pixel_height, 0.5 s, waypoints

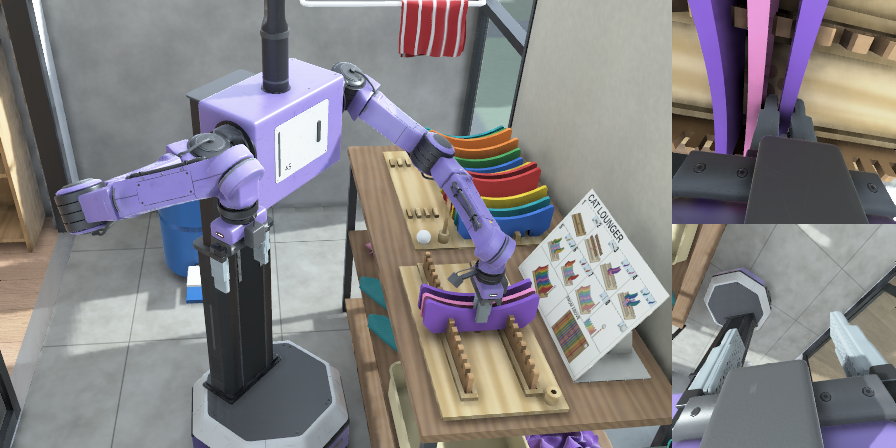R -142 825 987, 0 100 0, -59 0 -81, 94. L 393 1166 1251, 0 100 2, 11 2 -99, 15. Base. Camera 1244, 2 59 81, 100 -4 0

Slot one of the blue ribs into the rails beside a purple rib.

R241269419500500500500 L480312083500500500515 B500500500
